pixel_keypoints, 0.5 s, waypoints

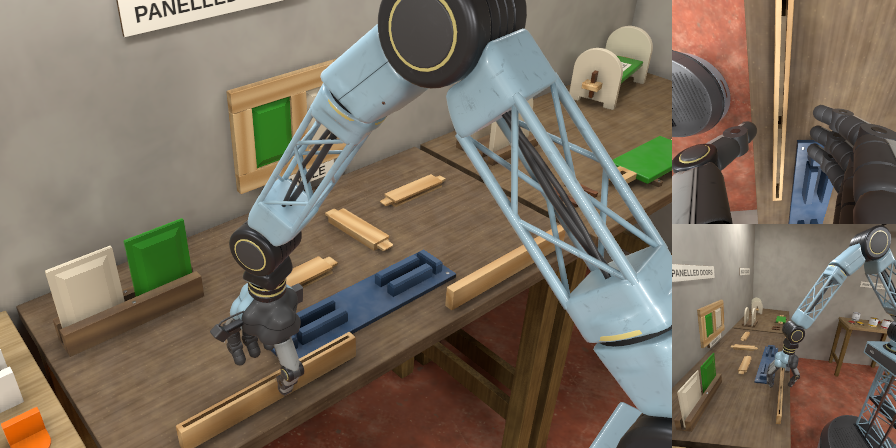R -115 241 1224, -4 79 62, -60 -51 61, 72, tips 0 -49 176, 30 46 178, 0 46 178, -30 46 178. Base. Camera 1814, -1 -83 -56

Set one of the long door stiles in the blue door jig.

R433643505448739507421693503t500506500i500495500m500495500r500495500 B500500500
